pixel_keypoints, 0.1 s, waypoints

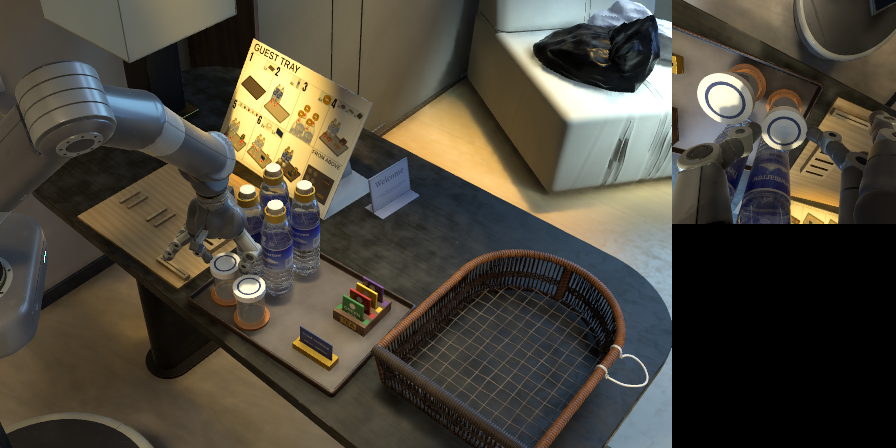R -227 74 1523, 1 69 73, -94 -24 25, 59, tips 0 -42 176, 30 113 166, 0 40 178, -30 114 166. Base. Camera 1934, 2 -75 -66

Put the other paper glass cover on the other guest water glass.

R381493499403559501375546499t500502500i500500500m500496500r500500500 B500500501
